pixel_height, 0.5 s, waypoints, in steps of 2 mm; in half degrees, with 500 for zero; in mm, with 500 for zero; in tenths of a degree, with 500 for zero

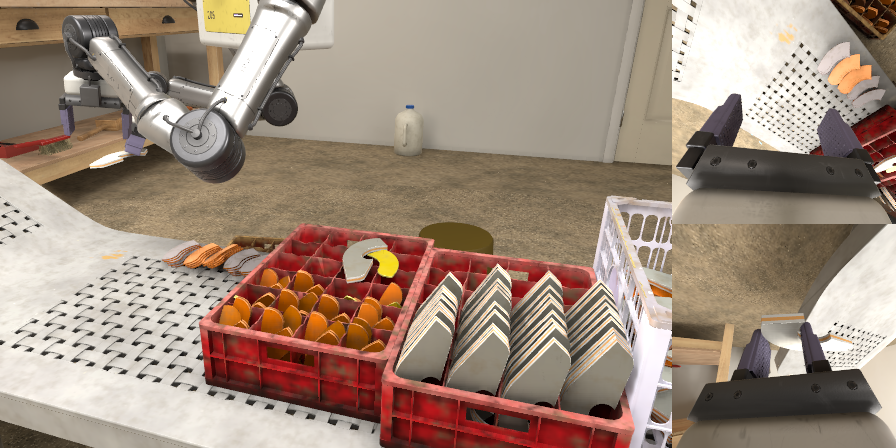R -543 345 1406, -40 91 -14, 34 0 -94, 39. L -464 218 1041, -13 99 9, 98 11 18, 94. Base. Camera 825, 0 37 93, 100 0 0

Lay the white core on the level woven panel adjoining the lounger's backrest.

R132146241500500500491 L097127304500500500500 B473481687
